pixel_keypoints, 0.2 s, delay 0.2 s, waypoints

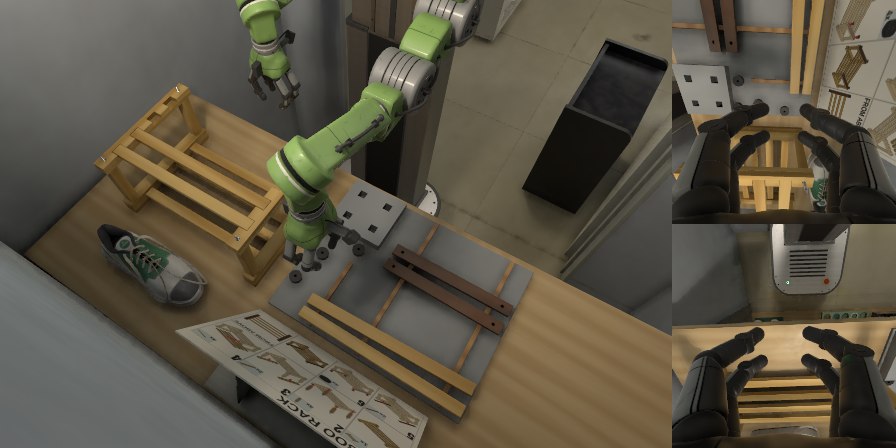R -148 -320 1198, 4 49 87, 83 47 -31, 42, tips 18 -29 147, 18 29 147, -18 29 147, -18 -28 147. L -37 47 888, 5 49 87, -53 75 -39, 33, tips 18 25 147, 18 -25 146, -18 -25 147, -18 25 147. Base. Camera 1024, -4 -49 -87

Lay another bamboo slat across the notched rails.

R432251500430299501451316499i500501500m500500500r500500500 L497521496493583496509549496t500500500i500500500m500500500r500500500 B500500500
